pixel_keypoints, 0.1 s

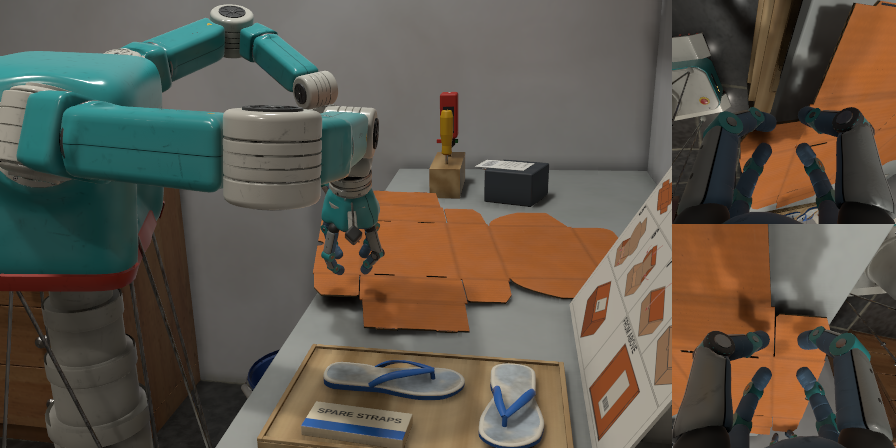R 23 53 1076, 2 82 57, -73 -38 57, 40, tips 0 -27 123, 26 0 123, 0 27 123, -27 0 123. L 20 -58 1424, 28 96 8, 68 -26 69, 40, tips 0 27 123, 19 0 121, 0 -26 123, -26 0 123. Base. Camera 447, -4 -95 -30

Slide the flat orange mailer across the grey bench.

R512449500529563499498538501t500500500i500500500m500500500r500500500 L491367500519449502497460499t500500500i506500502m500500500r500500500 B500500500
